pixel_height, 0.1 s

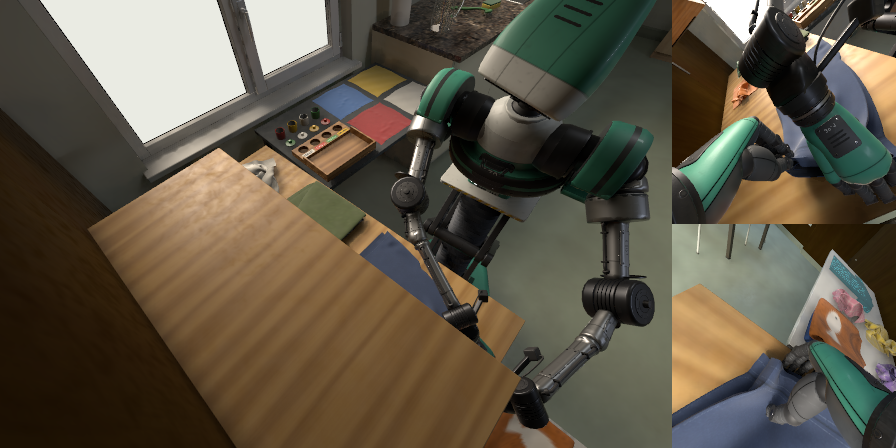R 319 929 194, -8 99 10, 72 13 -68, 58, tips 15 10 125, 21 83 126, 4 82 125, -12 82 122, -27 80 110. L 236 836 137, -1 100 0, 73 0 -69, 0, tips 15 -42 125, 22 -54 127, 3 -52 125, -12 -47 122, -28 -49 109. Base. Camera 949, -5 81 58, 100 6 0

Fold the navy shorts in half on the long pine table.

R466354018500500500486t500509500i500495500m500495500r500495500l500498500 L450371113t507456471i496530485m502511494r500500500l500499500 B500500500
